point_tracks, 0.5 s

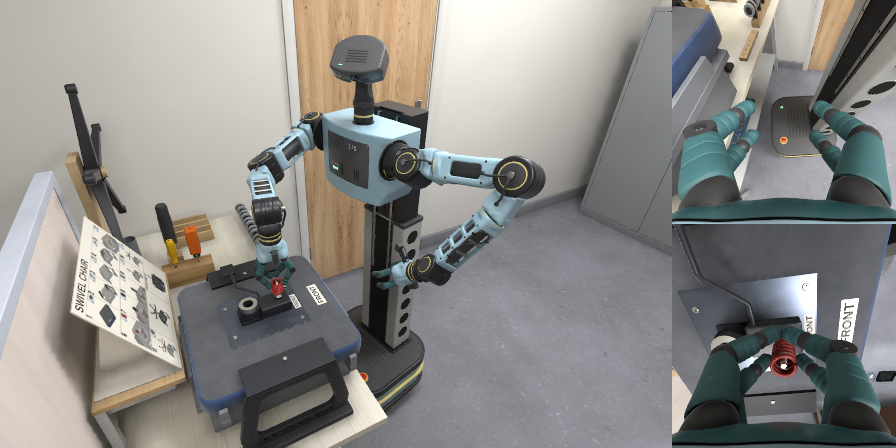R -169 152 1063, 0 83 55, 94 -19 29, 0, tips 19 -10 128, 19 6 126, -19 20 131, -19 -21 131. L 160 158 1195, -44 17 88, 82 -31 47, 59, tips 19 38 131, 19 -37 131, -19 -37 131, -19 37 131. Base. Camera 1635, -2 -85 -52
0: (269.9, 242.8, 0.997)
1: (270.6, 278.5, 1.060)
2: (277.7, 276.8, 1.066)
3: (0.019, -0.010, 0.128)
4: (0.019, 0.006, 0.126)
5: (-0.019, 0.020, 0.131)
6: (-0.019, -0.021, 0.131)
10: (409.7, 271.3, 1.089)
11: (395.7, 269.0, 1.214)
12: (376.3, 278.5, 1.176)
13: (0.019, 0.038, 0.131)
14: (0.019, -0.037, 0.131)
15: (-0.019, -0.037, 0.131)
16: (-0.019, 0.037, 0.131)
base: (0.000, 0.000, 0.000)

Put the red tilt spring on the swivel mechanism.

0: (270.9, 250.1, 1.010)
1: (271.5, 285.0, 1.073)
2: (278.5, 283.2, 1.079)
4: (0.019, 0.005, 0.126)
5: (-0.019, 0.005, 0.125)
6: (-0.019, -0.006, 0.126)
10: (409.7, 271.3, 1.089)
11: (395.8, 269.0, 1.214)
12: (376.3, 278.6, 1.176)
14: (0.019, -0.038, 0.131)
15: (-0.019, -0.038, 0.131)
16: (-0.019, 0.038, 0.131)
